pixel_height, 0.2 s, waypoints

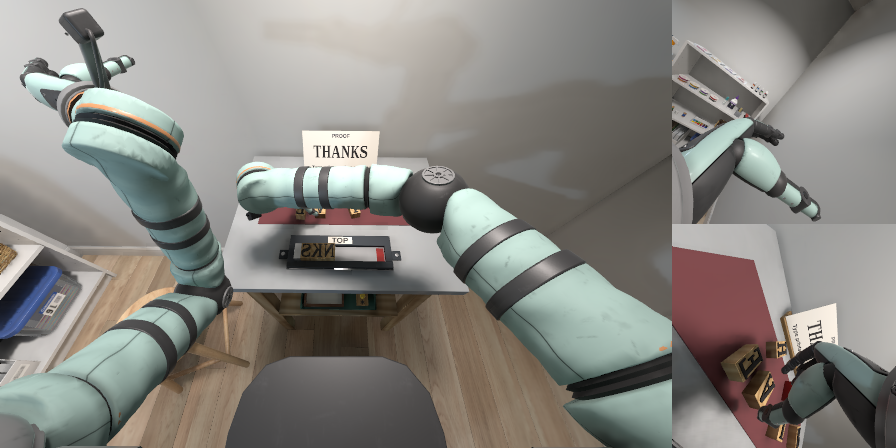R -52 454 372, 52 85 -1, 3 0 100, 34, tips 13 7 105, 12 71 106, 5 36 62. L -334 130 342, -21 3 98, 98 0 21, 81, tips 13 10 103, 18 -89 104, 3 -89 105. Base. Head 0 45. Camera 499, 0 83 56, 100 0 0

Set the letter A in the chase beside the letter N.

R317204037499500500501t500500500i500500500m499500500 L084065369500500500500 B500500500 E500500
